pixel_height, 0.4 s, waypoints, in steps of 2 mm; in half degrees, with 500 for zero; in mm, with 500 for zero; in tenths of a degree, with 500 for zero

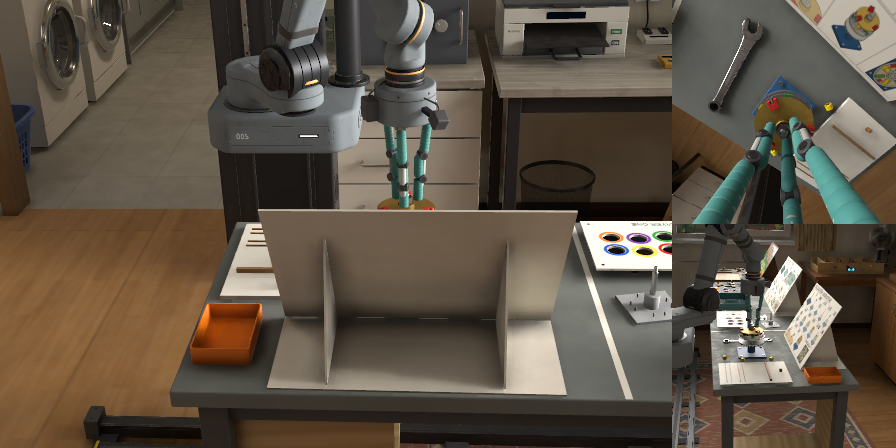R 95 656 1424, 1 100 0, -24 0 -97, 27. Base. Camera 1593, -2 45 90, 100 4 0

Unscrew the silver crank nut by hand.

R405193468500512501488 B500500500
